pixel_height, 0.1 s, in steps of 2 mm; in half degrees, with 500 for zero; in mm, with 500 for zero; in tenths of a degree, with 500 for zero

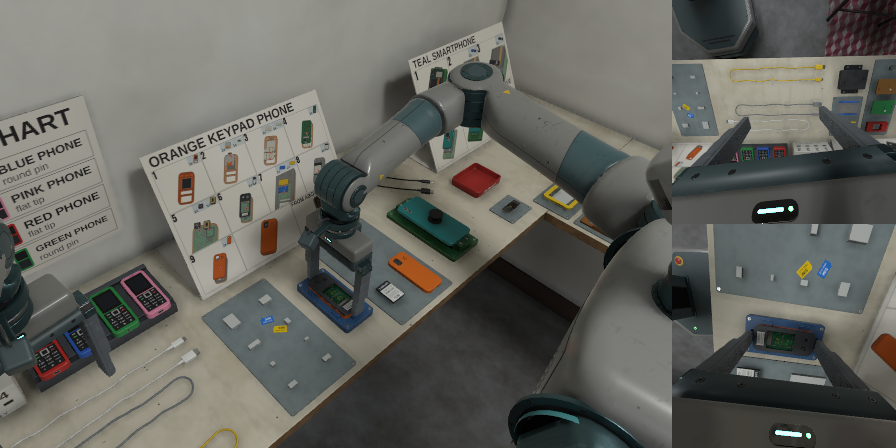R 32 779 669, 0 100 0, -69 0 72, 116. L -314 590 315, 0 100 0, -63 0 -78, 128. Base. Camera 1616, 3 67 74, 100 -4 0

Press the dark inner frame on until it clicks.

R334287420500500500500 L052402513 B500500500
